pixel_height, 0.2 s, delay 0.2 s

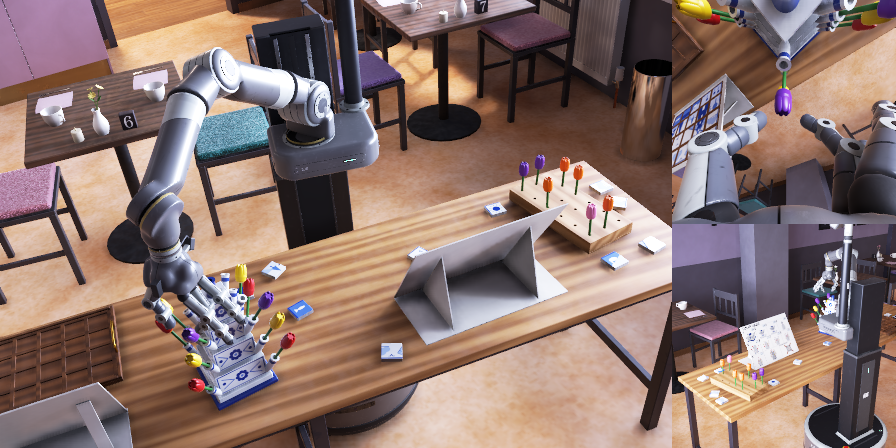R -416 971 994, -4 100 -6, 96 2 -27, 45, tips 0 -35 175, 30 116 164, 0 33 178, -30 116 164. Base. Camera 1296, -6 60 80, 99 10 0

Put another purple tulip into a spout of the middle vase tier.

R217296336499498500501t500499500i500508494m500500500r500508493 B500500500
